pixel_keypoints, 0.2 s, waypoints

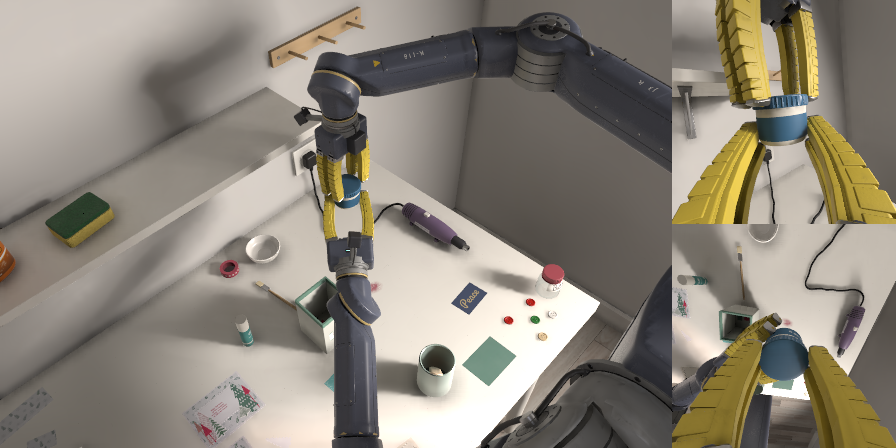R 19 -80 1082, 7 68 73, 68 -57 46, 52. L 23 -54 1119, -5 -91 40, 100 -7 -3, 50. Camera 1068, -6 -68 -73

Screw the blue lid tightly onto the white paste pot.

R505370501496451506520430496 L513540500524458500495462500
